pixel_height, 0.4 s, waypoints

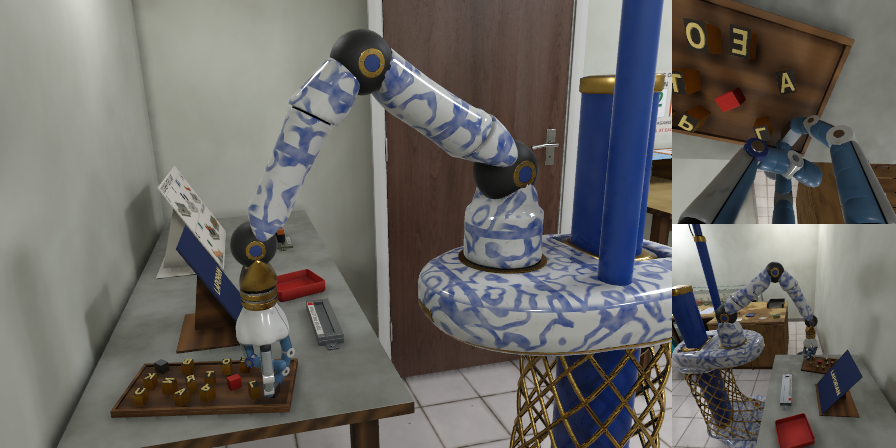R -143 493 772, 0 100 1, 96 0 -29, 27, tips 0 28 103, 16 8 146, -16 8 146. Base. Camera 523, -1 27 96, 100 5 0

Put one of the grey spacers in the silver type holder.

R267371048500502500485t500500499i489499496m511499495
